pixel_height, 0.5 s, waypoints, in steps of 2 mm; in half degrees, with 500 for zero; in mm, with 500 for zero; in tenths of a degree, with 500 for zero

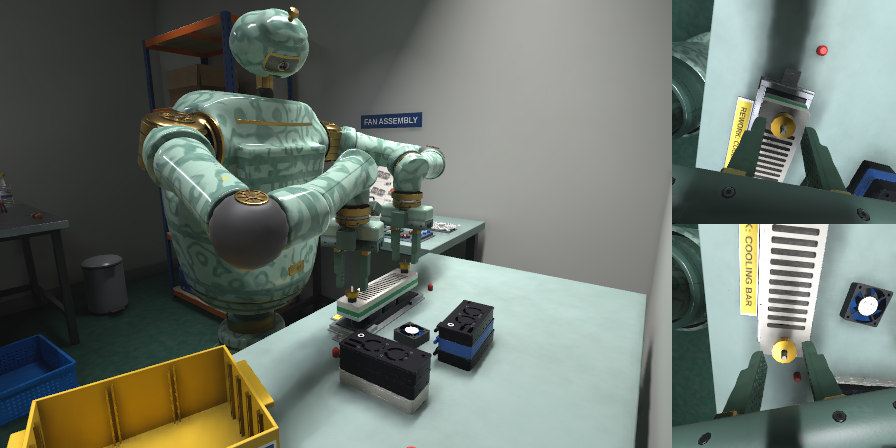R 28 275 698, 0 100 1, 93 1 -36, 37. L 158 275 855, 0 100 -1, 81 0 -58, 37. Base. Camera 1179, 0 22 98, 100 1 0

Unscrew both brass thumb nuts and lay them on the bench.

R351289444500500500475 L404262444500500500475 B500500500
